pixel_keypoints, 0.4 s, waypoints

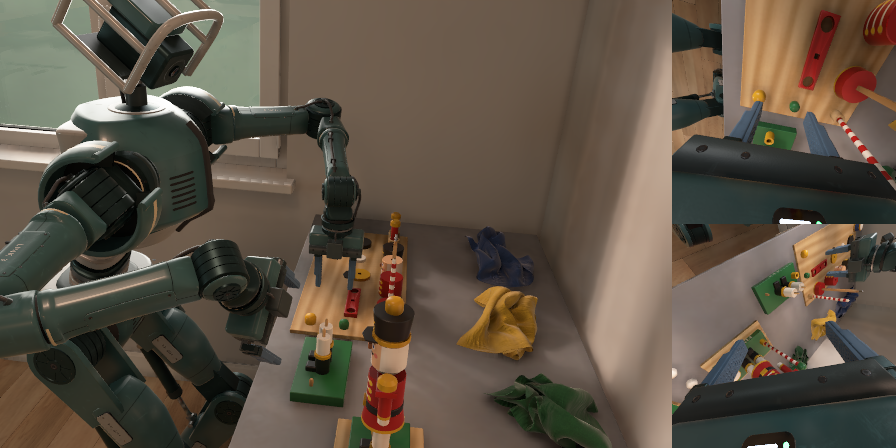R -82 146 933, 29 43 85, 21 -90 38, 110. L -3 125 1328, -5 91 41, 99 9 -8, 58. Base. Camera 1501, 5 -91 -41

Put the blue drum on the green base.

R413603500 L506469600518541598488537597 B500500500
